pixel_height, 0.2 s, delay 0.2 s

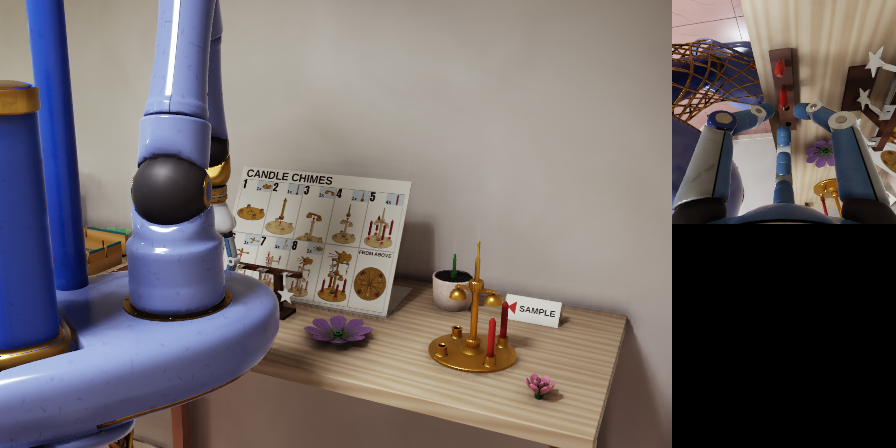R -231 472 1324, 0 100 -1, 89 0 46, 26, tips 0 -21 147, 18 11 147, -18 10 147. Base. Camera 598, 0 27 96, 100 -1 0

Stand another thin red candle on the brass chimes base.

R213285104500500501501t500500500i500500500m500500500
